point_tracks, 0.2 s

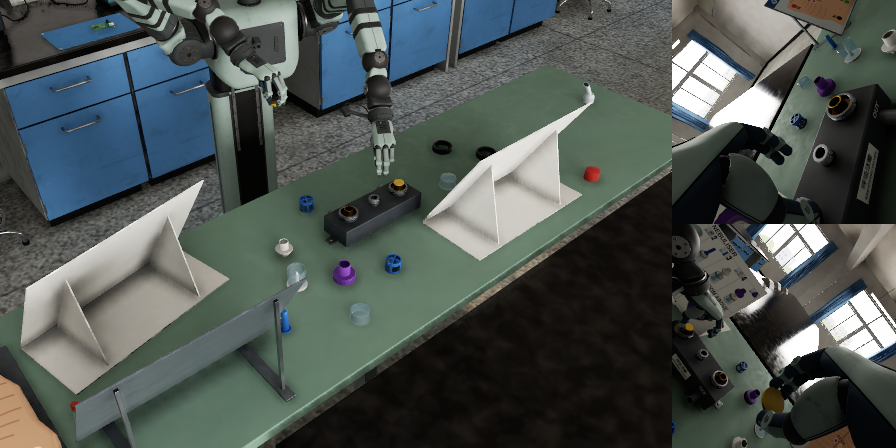R -145 -295 1635, 23 87 44, 72 15 -68, 21, tips 13 21 104, 20 55 105, 5 55 105, -9 36 47. L 111 -144 1737, 2 89 46, -14 -45 88, 50, tips 12 -8 104, 20 -71 105, 5 -71 105, -9 -34 55. Base. Camera 1097, 0 -78 -62
0: (260.5, 50.9, 1.583)
1: (269.0, 99.7, 1.649)
2: (280.3, 100.1, 1.621)
3: (0.013, 0.021, 0.104)
4: (0.020, 0.055, 0.105)
5: (0.005, 0.055, 0.105)
6: (-0.009, 0.036, 0.047)
10: (378.8, 121.2, 1.681)
11: (375.8, 161.2, 1.767)
12: (381.2, 171.7, 1.706)
13: (0.012, -0.008, 0.104)
14: (0.020, -0.071, 0.105)
15: (0.005, -0.071, 0.105)
16: (-0.009, -0.034, 0.055)
base: (0.000, 0.000, 0.000)

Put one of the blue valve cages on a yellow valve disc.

0: (260.9, 50.8, 1.582)
1: (271.4, 99.7, 1.644)
2: (278.6, 100.0, 1.626)
3: (0.014, 0.029, 0.103)
4: (0.019, 0.051, 0.104)
5: (0.005, 0.051, 0.104)
10: (361.5, 118.9, 1.695)
11: (360.1, 162.2, 1.769)
12: (363.0, 169.5, 1.702)
13: (0.012, -0.007, 0.104)
16: (-0.009, -0.034, 0.056)
